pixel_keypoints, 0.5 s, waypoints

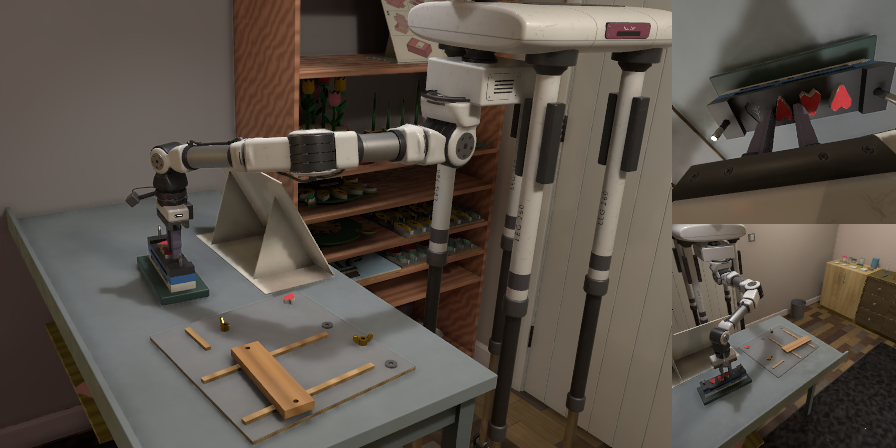R -378 63 1494, -3 94 35, -47 -33 82, 26. Base. Camera 677, 3 -94 -35

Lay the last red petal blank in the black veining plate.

R339428478343509477341498480 B500500500
